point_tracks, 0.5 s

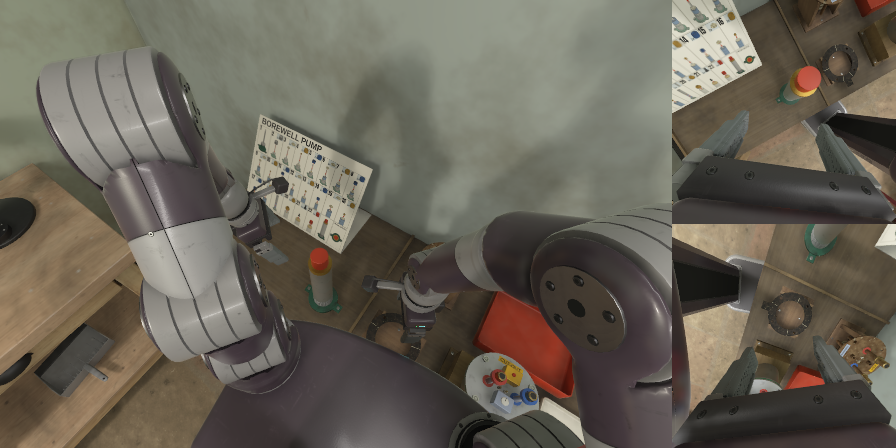R 146 194 645, 0 56 83, 3 -83 56, 78. L -133 34 691, 33 45 83, 28 79 -54, 94. Base. Head 24 56. Camera 937, 0 -56 -83
0: (418.1, 295.0, 0.545)
1: (407.7, 340.5, 0.618)
2: (403.1, 293.5, 0.672)
10: (244.4, 212.6, 0.591)
11: (279.8, 260.3, 0.660)
12: (270.9, 218.2, 0.722)
base: (0.000, 0.000, 0.000)
head: (0.419, 0.977)

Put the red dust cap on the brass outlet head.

done
